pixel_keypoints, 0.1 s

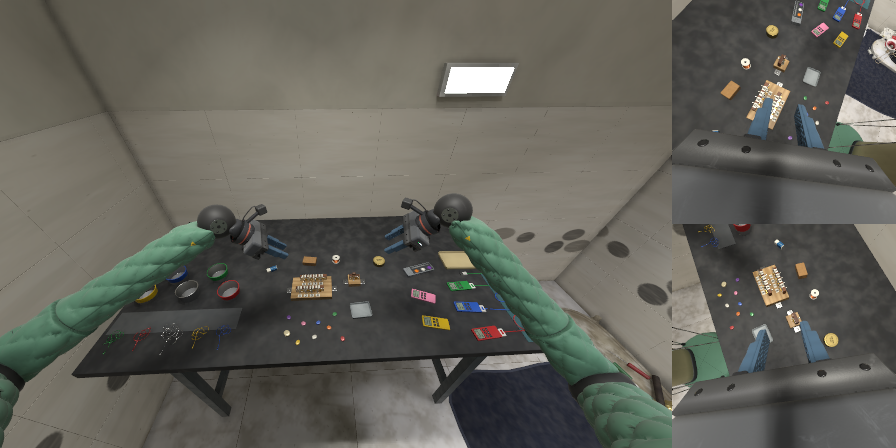R 168 60 704, -62 45 64, 16 -73 67, 44. L -168 83 703, 66 43 61, 30 60 -74, 32. Camera 772, 0 -79 -61

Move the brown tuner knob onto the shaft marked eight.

R570509574542545567541527556 L424530559454563550453546549
